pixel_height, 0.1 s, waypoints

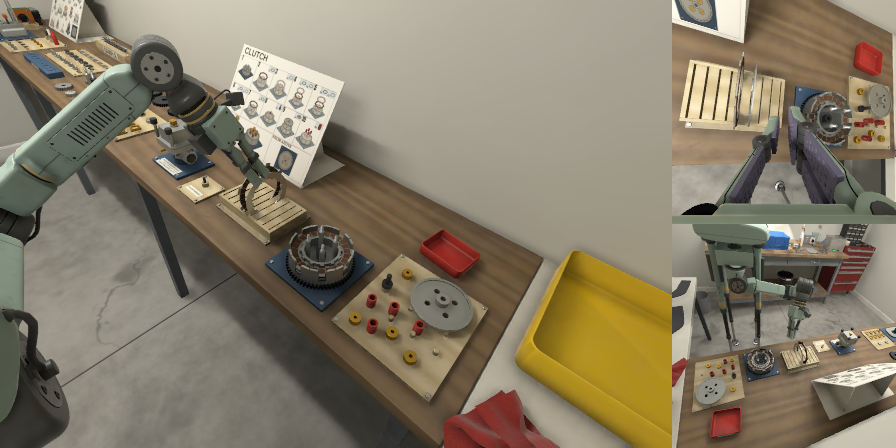R -136 377 566, 49 86 16, 76 -33 -57, 11. Base. Camera 547, 5 66 75, 100 -8 0

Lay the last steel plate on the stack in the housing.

R250168160520509530500 B500500500
